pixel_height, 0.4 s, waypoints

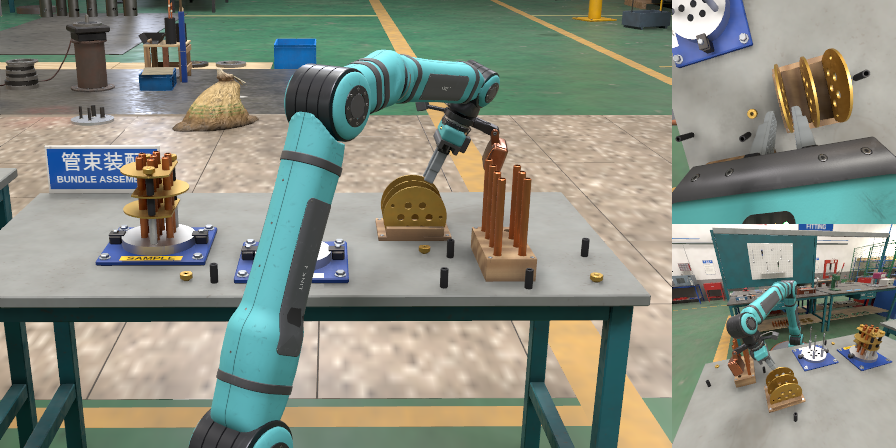R 209 530 1913, -41 91 0, 2 0 100, 23. Base. Camera 680, 0 32 95, 100 0 0

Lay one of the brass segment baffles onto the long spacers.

R420192109 B500500500
